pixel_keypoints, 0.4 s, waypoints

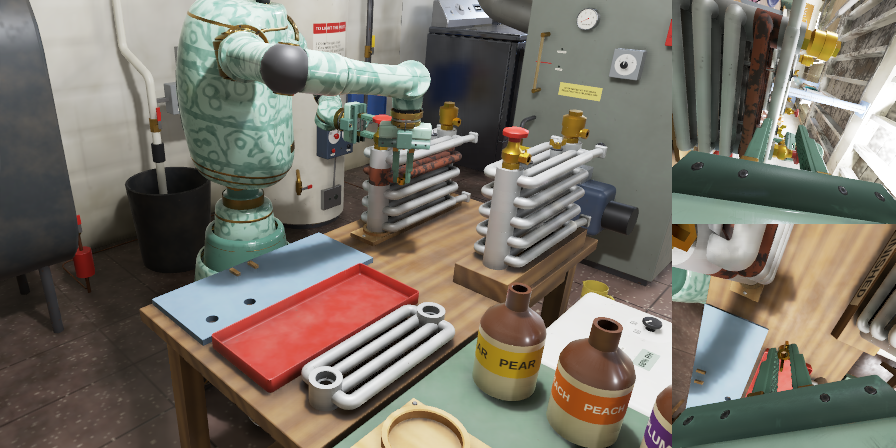R 148 -106 1234, -2 91 42, 99 8 -12, 16. L 121 -267 1542, 69 31 -65, 2 -91 -40, 34. Base. Camera 631, 2 -91 -42

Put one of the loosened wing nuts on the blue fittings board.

R534410503527486502536487503 L512345500542343500541371500 B500500500
